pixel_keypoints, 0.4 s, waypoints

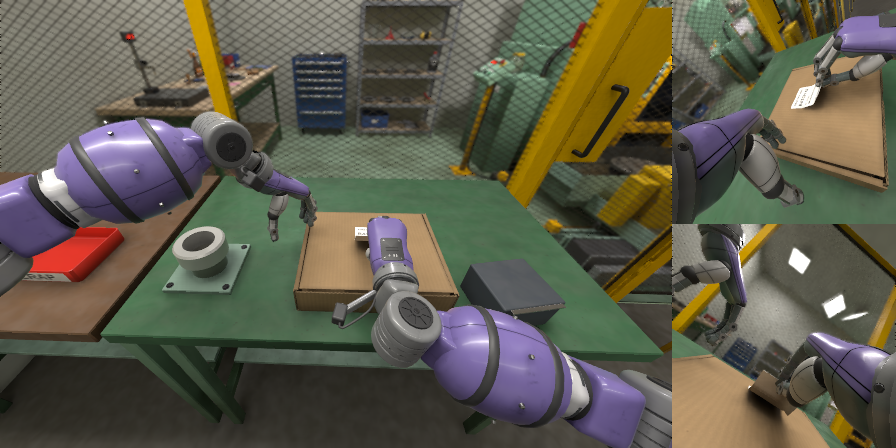R 77 28 505, 2 2 100, 2 -100 1, 0, tips 15 43 122, 21 52 125, 4 52 125, -12 42 119. L -91 7 527, -5 82 57, -73 36 -58, 72, tips 15 -3 125, 21 -90 125, 4 -91 125, -12 -90 122. Base. Head 0 39. Camera 461, 0 -78 -63

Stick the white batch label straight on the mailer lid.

R546545508t505531482i498473484m501485490r500500500 L454424499439515503473493497t500500500i500500500m500500499r500500500 B500500500 E500497
